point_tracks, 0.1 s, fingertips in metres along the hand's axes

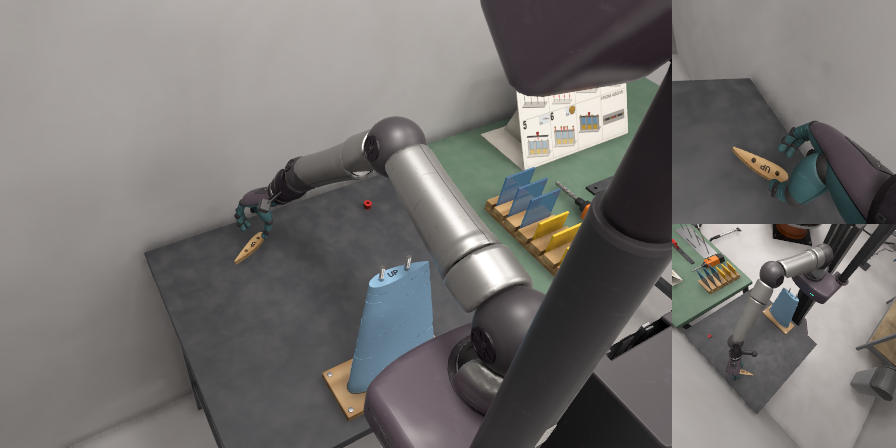R -198 13 1368, -10 76 64, -86 -39 33, 41, tips 15 19 124, 24 75 125, 7 75 125, -10 40 66, -22 39 59. Base. Camera 1041, 4 -71 -71
0: (254.4, 189.1, 1.292)
1: (264.2, 233.4, 1.358)
2: (244.0, 223.6, 1.378)
3 thumb: (0.015, 0.019, 0.124)
4 index: (0.024, 0.075, 0.125)
5 middle: (0.007, 0.075, 0.125)
6 ring: (-0.010, 0.040, 0.066)
7 little: (-0.022, 0.039, 0.059)
base: (0.000, 0.000, 0.000)

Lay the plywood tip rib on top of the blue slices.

0: (254.1, 189.2, 1.291)
1: (263.9, 233.5, 1.358)
2: (243.7, 223.7, 1.378)
3 thumb: (0.015, 0.020, 0.124)
4 index: (0.024, 0.076, 0.125)
7 little: (-0.021, 0.039, 0.059)
base: (0.003, -0.016, -0.002)
